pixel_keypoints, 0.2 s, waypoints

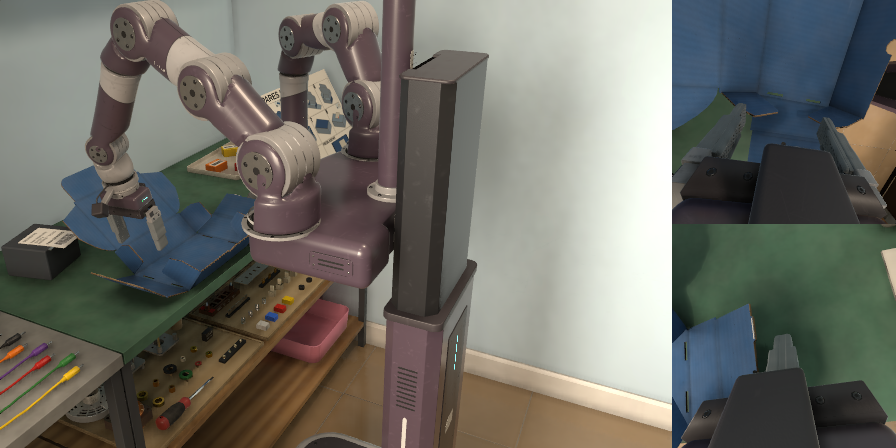R -227 -63 1688, -56 58 59, 44 -39 81, 0. L -413 32 1343, 13 82 56, 91 13 -40, 94. Base. Camera 731, 0 -90 -44

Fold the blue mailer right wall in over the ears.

R437422500 L290456501 B500500500
